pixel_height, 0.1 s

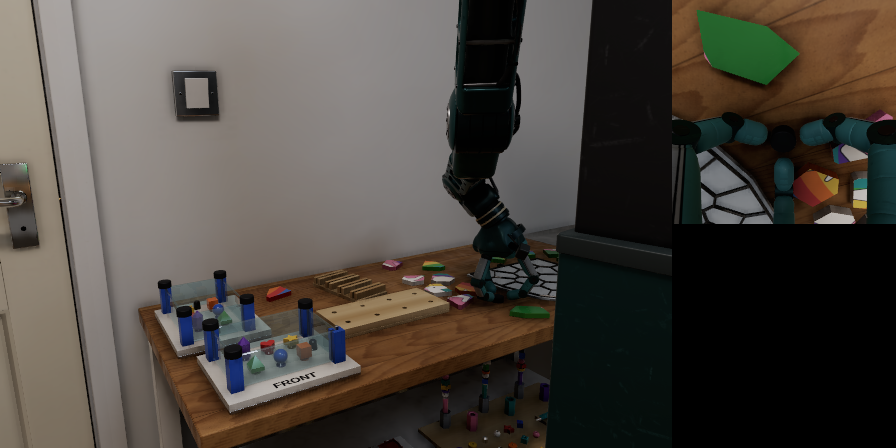R 307 375 968, 0 100 0, -93 0 37, 33, tips 0 -25 136, 21 12 136, -21 12 136. Base. Camera 381, -1 22 98, 100 3 0

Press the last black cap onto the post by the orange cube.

R496300001501500500499t500501499i500500500m500500500
